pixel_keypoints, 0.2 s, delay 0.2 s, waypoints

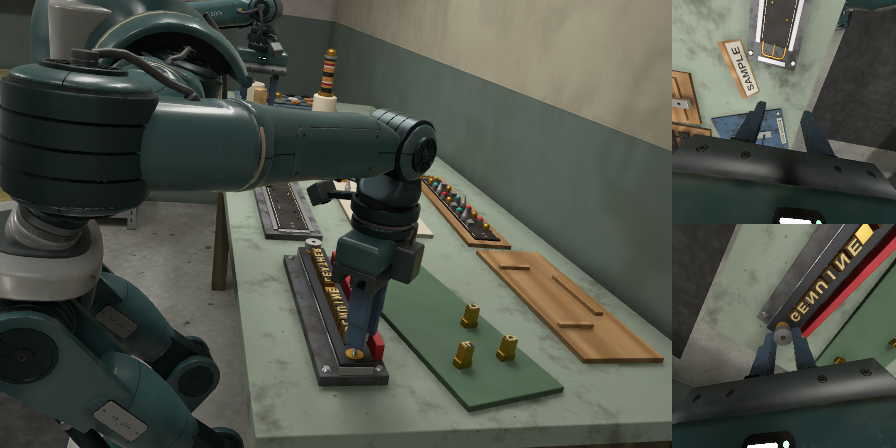R 29 115 646, -14 92 36, 45 -27 85, 24. L -180 -272 1343, -15 92 36, -97 -5 -25, 50. Base. Camera 1201, 14 -92 -36

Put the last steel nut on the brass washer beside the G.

R544519503518677508531657497 L426240500405318500436323500 B500500500
